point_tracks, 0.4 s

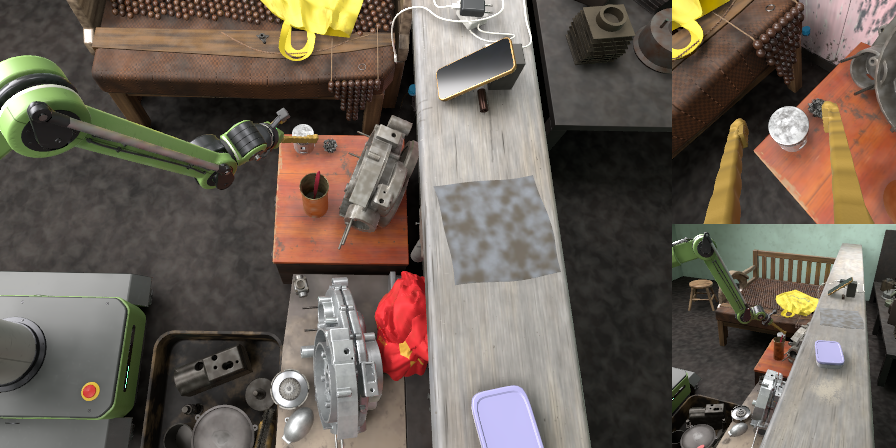R -105 -271 1430, 43 -28 86, 79 58 -21, 96. Camera 1648, 1 -34 -94
0: (275.4, 132.8, 1.328)
1: (282.2, 116.4, 1.442)
2: (313.9, 138.4, 1.418)

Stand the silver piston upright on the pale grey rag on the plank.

0: (276.5, 133.6, 1.337)
1: (283.1, 117.3, 1.452)
2: (314.7, 139.1, 1.428)
